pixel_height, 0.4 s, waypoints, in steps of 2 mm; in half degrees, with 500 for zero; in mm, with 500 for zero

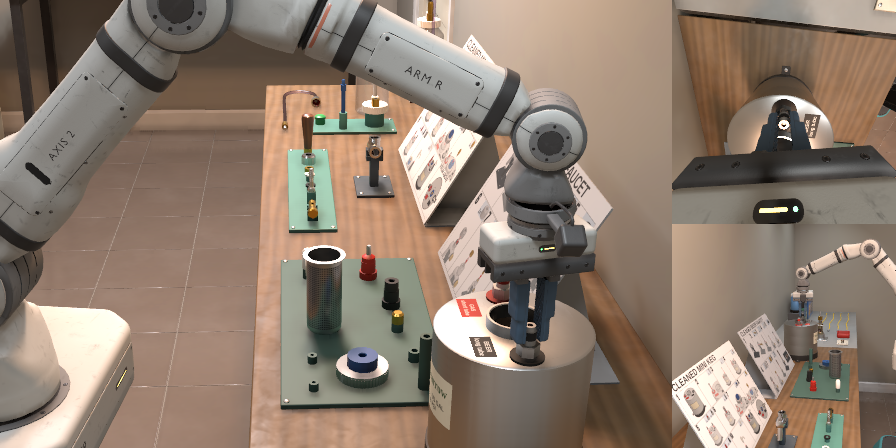R 211 531 927, 1 100 0, -97 1 -23, 15. Camera 1556, 0 40 91, 100 -1 0

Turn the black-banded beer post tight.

R529329512500509500493
